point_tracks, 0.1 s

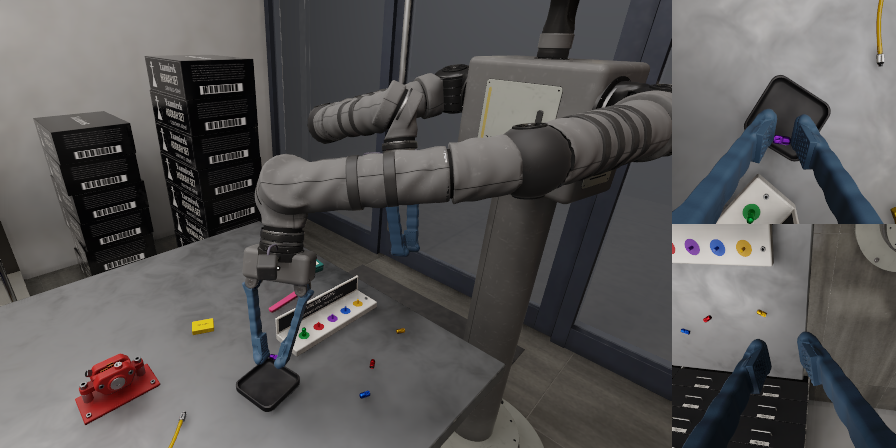R 129 42 730, 8 99 12, 61 -14 78, 26. L -96 197 590, -10 99 11, -97 -12 20, 15. Camera 492, 1 -90 -43
0: (400.7, 180.8, 0.716)
1: (398.3, 247.7, 0.712)
2: (410.2, 243.1, 0.748)
10: (277.9, 276.1, 0.576)
11: (260.4, 351.5, 0.593)
12: (282.3, 355.9, 0.586)

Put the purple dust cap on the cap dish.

0: (399.8, 194.8, 0.708)
1: (396.5, 262.6, 0.701)
2: (411.9, 258.2, 0.732)
10: (277.2, 287.2, 0.576)
11: (255.7, 361.5, 0.591)
12: (273.9, 368.3, 0.580)
